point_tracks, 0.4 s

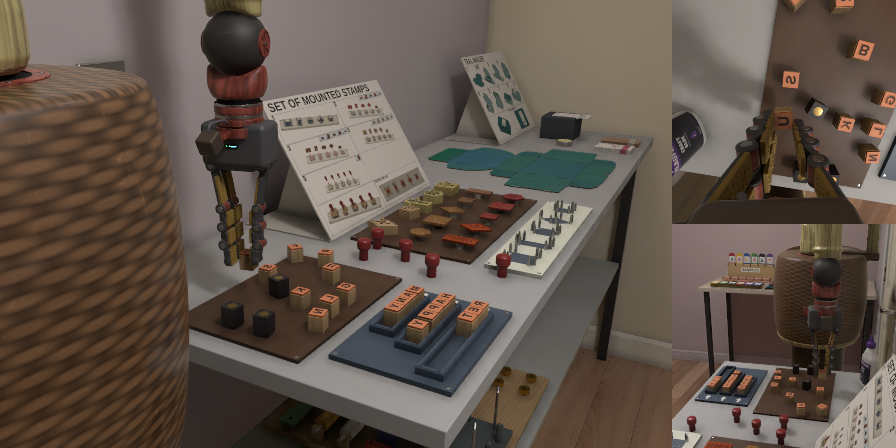R -127 34 911, 0 95 32, 96 10 -27, 19. Camera 395, 1 -95 -32
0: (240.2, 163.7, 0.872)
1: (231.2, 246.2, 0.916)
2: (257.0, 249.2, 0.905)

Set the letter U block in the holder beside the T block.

0: (310.2, 167.9, 0.822)
1: (299.4, 255.0, 0.866)
2: (321.2, 258.4, 0.855)
